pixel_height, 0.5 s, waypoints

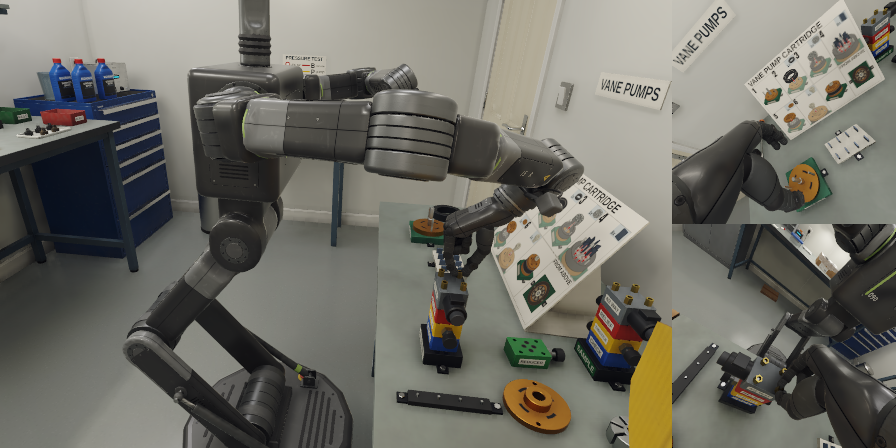R 235 361 615, 0 100 0, -98 0 22, 0, tips 12 38 123, 17 56 125, 6 45 63, -10 43 56, -22 42 51. L 265 283 1035, 0 100 0, -99 0 11, 72, tips 15 -3 125, 23 -90 126, 6 -91 126, -10 -40 66, -22 -39 59. Base. Camera 530, 2 41 91, 100 -4 0

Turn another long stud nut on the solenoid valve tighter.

R460269169500509499500t515529486i505474487r500500500l500500500 L431162247500500500501t500501500i500500500m500500500r500500500l500500500 B500500500
